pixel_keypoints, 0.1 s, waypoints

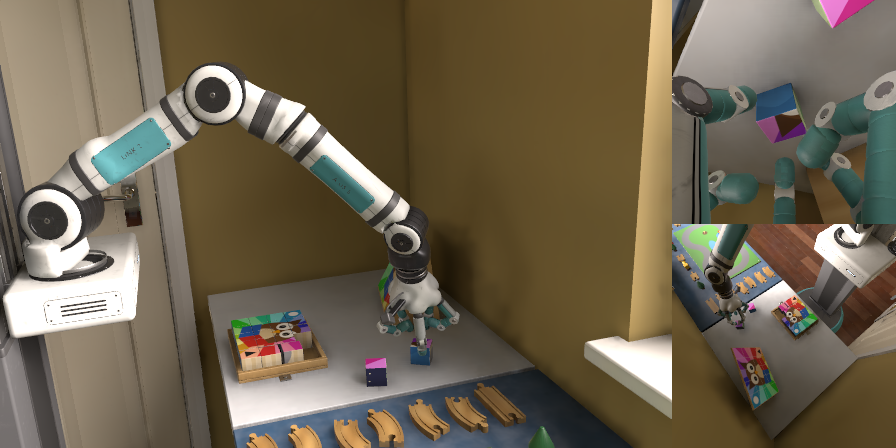R 167 218 1273, 16 82 55, -2 -55 83, 51, tips 0 -47 146, 26 -8 108, 16 21 147, -15 22 147, -25 -8 108. Base. Camera 631, -6 -96 -27

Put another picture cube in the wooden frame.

R576579514591666506570646499t500499500i500500501m500500500r500500500l500500500 B500500500
